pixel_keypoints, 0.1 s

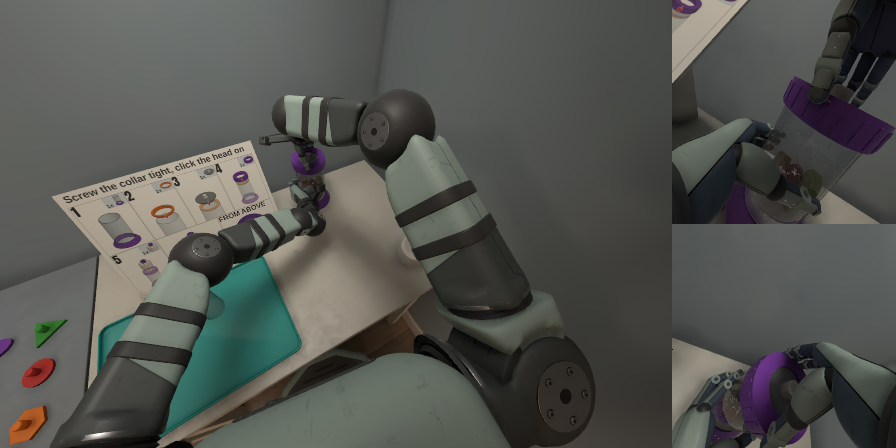R -98 -197 679, -1 59 81, -1 -81 59, 81, tips -5 -13 99, 23 88 104, 7 94 104, -9 94 100. L -89 -141 746, 35 -59 73, 93 28 -23, 81, tips 11 10 103, 18 -85 105, 4 -85 105, -10 -85 103. Base. Head -20 54. Camera 612, 0 -58 -81

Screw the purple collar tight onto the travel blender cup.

R463347504467418508469389499t516553501i494466502m497475500r499492502 L455463500484440504460431498t504444496i499530502m500519498r500505501 B500500500
